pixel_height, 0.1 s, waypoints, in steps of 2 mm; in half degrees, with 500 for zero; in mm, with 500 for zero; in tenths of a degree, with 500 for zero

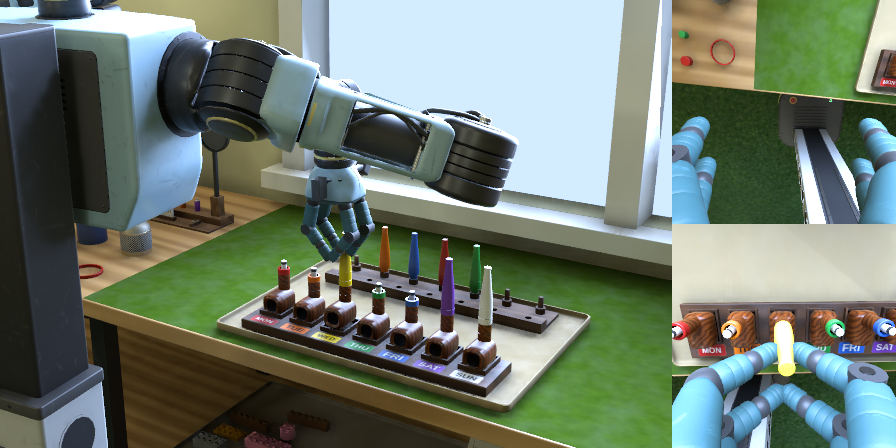R -1 510 1337, 3 100 -2, 84 -3 -54, 5, tips 19 -10 129, 19 12 130, -19 4 128, -19 -6 128. L -360 352 1480, 0 100 0, 89 0 -46, 112, tips 19 66 131, 19 -66 131, -19 -66 131, -19 66 131. Base. Camera 1439, 0 33 94, 100 1 0

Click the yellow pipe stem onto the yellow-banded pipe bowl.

R337252462500500500495t500514494i500477488m500485491r500515491 L109126544 B500499500
